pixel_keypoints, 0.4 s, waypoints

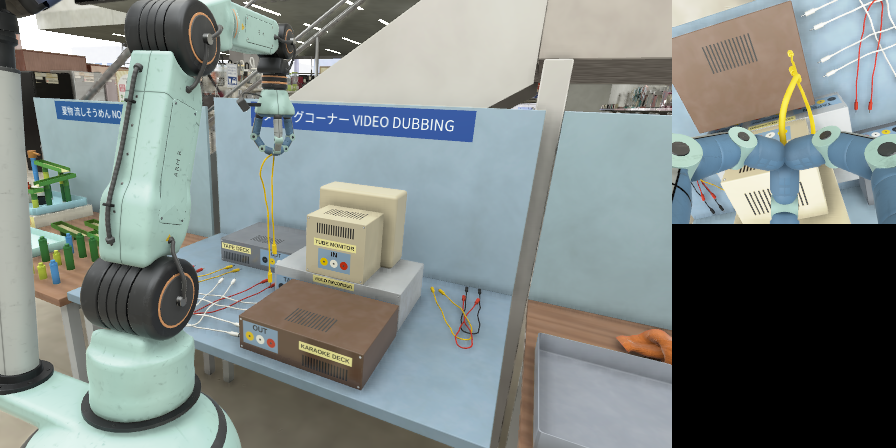R -148 -167 966, -4 95 29, -31 -29 90, 0, tips 0 -8 133, 7 4 134, -7 5 134. Base. Camera 622, 4 -96 -29

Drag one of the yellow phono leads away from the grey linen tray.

R438318501439396497437395504t500507494i490494492m510494492 B509540496
